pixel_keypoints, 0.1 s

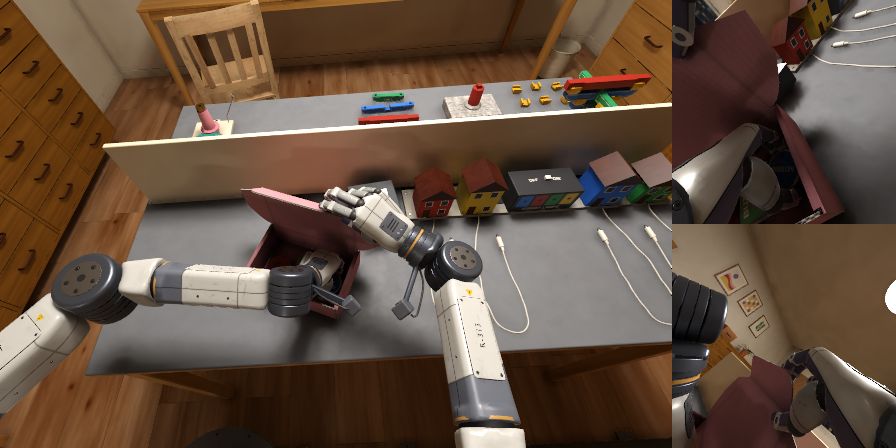R 2 -21 579, -64 -23 73, -51 -59 -63, 44, tips 8 17 124, 25 77 125, 6 75 125, -10 40 66, -22 39 60. L -13 138 724, 6 55 84, -36 79 -49, 45, tips 15 -13 124, 24 -73 125, 6 -74 125, -11 -43 56, -22 -42 51. Base. Camera 696, -5 -55 -83

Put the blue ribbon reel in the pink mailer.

R552492505509500502493459506t503497500i500498500m500499500r500500499l500500500 L489552502487608498499568504t500502500i500498500m500498500r500500500l500500500
